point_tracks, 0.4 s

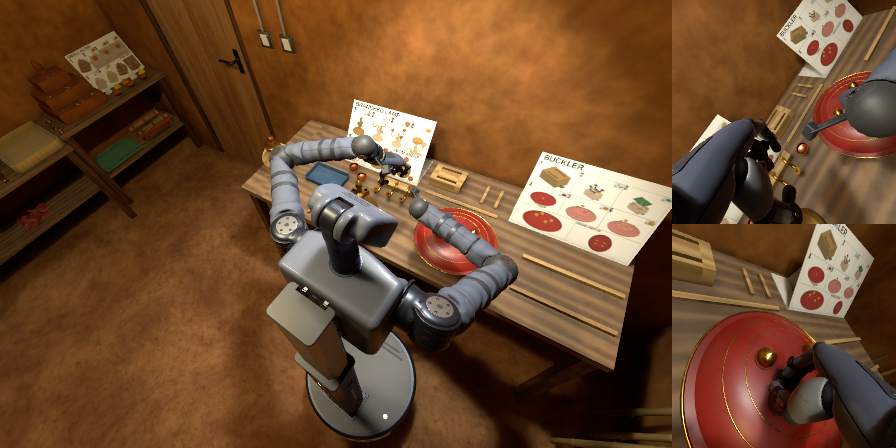R 409 26 1256, 13 58 80, 97 -23 0, 0, tips 28 49 118, 23 56 124, 5 62 125, -10 43 56, -22 42 51. L 208 -155 1151, 12 59 80, -89 42 -17, 29, tips 16 -17 107, 17 -77 108, 6 -44 74, -10 -40 66, -21 -39 60. Base. Camera 1165, -12 -59 -80
0: (443.8, 211.0, 1.160)
1: (437.0, 230.3, 1.256)
2: (442.0, 229.1, 1.256)
3: (0.028, 0.049, 0.118)
4: (0.023, 0.056, 0.124)
5: (0.005, 0.062, 0.125)
6: (-0.010, 0.043, 0.056)
7: (-0.022, 0.042, 0.051)
10: (393.9, 154.2, 1.055)
11: (387.2, 182.4, 1.146)
12: (398.9, 177.0, 1.155)
13: (0.016, -0.017, 0.107)
14: (0.017, -0.077, 0.108)
15: (0.006, -0.044, 0.074)
16: (-0.010, -0.040, 0.066)
17: (-0.021, -0.039, 0.060)
base: (0.000, 0.000, 0.000)

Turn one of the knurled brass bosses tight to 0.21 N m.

0: (443.1, 211.7, 1.157)
1: (430.3, 232.5, 1.253)
2: (447.1, 228.6, 1.253)
3: (0.014, 0.011, 0.124)
4: (0.024, 0.075, 0.126)
5: (0.006, 0.075, 0.125)
6: (-0.010, 0.041, 0.063)
7: (-0.021, 0.039, 0.059)
10: (393.5, 154.4, 1.053)
11: (386.9, 182.6, 1.144)
12: (398.6, 177.2, 1.153)
13: (0.016, -0.016, 0.107)
